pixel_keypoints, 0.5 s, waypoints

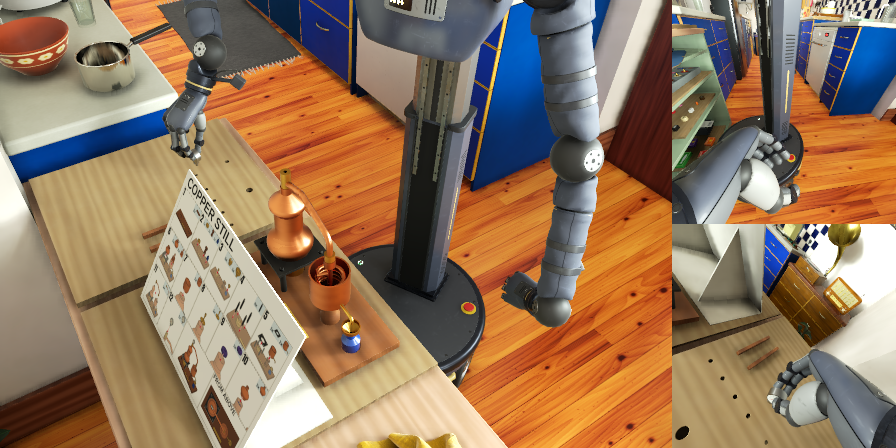R -324 -165 1342, 0 72 70, -61 55 -57, 7, tips 16 36 124, 24 58 125, 6 57 126, -9 41 57, -21 41 51. L 470 163 1415, 48 29 83, 65 52 -55, 37, tips 15 -21 124, 21 -72 126, 4 -73 125, -13 -73 121, -28 -75 109. Base. Camera 1758, 0 -72 -70

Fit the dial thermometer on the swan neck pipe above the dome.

R358298437369367441365374442t501517494i498492497m500491496r499502499l500500500 L683584500705611499683588501t500500500i500500500m500500500r500500500l500500500 B500500500
